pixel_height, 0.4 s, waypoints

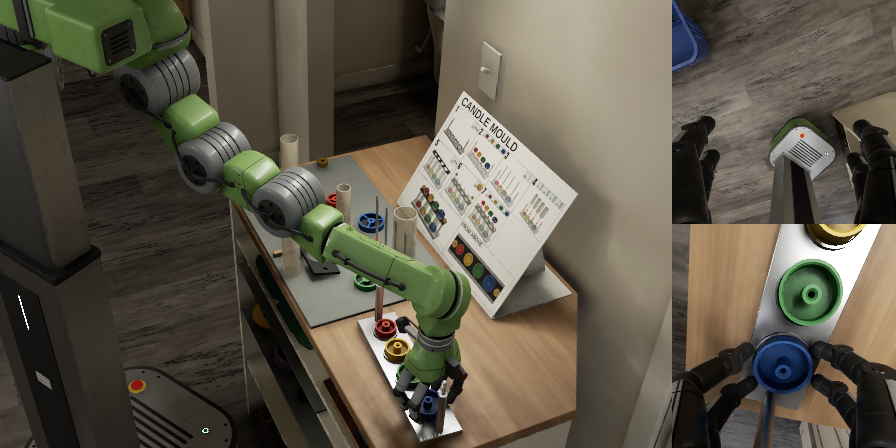R 165 1166 1005, -1 100 1, 78 0 62, 54, tips 19 -35 146, 18 35 147, -18 35 147, -18 -35 147. L -689 1045 1990, 0 100 0, 100 0 2, 126, tips 18 74 147, 18 -74 147, -18 -74 147, -18 74 147. Base. Camera 1200, 0 61 79, 100 0 0

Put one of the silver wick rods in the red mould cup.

R426391050500498500504t500498500i500503500m500502500r500498500 L063068155 B500500500
